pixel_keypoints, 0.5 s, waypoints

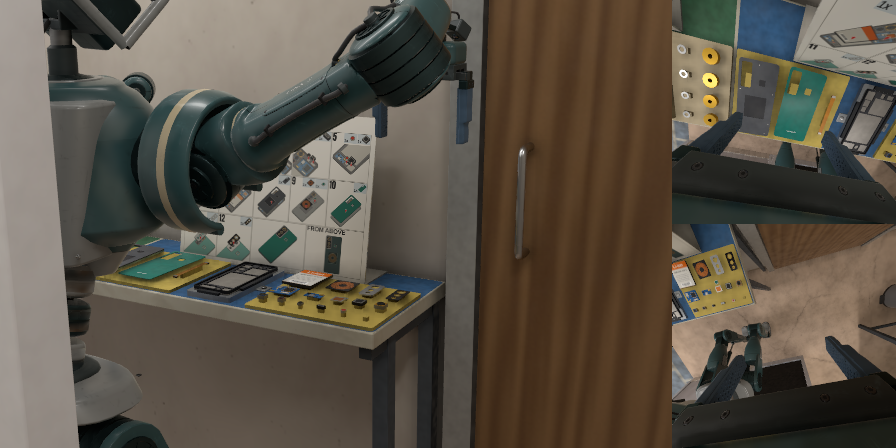R 116 -127 1263, 1 97 25, 87 12 -48, 110. L -362 -46 1755, 2 97 26, 87 11 -47, 110. Base. Camera 527, -1 -97 -25

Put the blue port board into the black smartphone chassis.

R585228500541356500627366500 L292384502322483501270472502 B500500500
